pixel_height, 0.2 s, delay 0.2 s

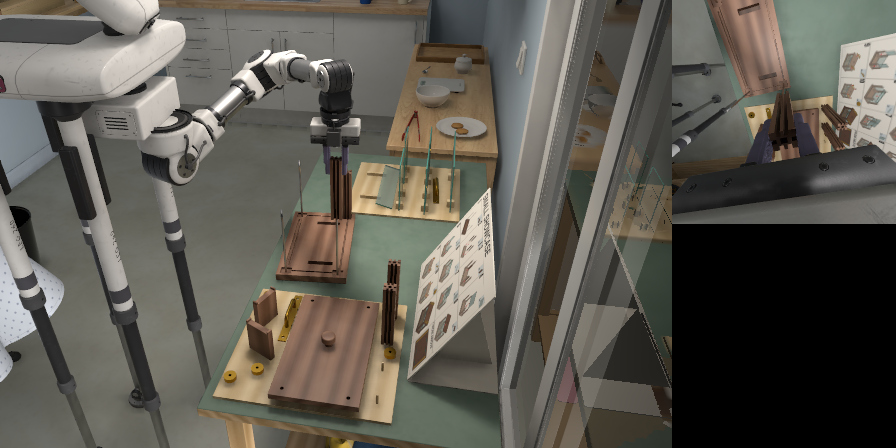R -8 627 1202, 0 100 0, 99 0 -11, 28. Base. Camera 965, -1 55 84, 100 1 0

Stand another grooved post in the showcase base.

R336195264500500500473 B500500500
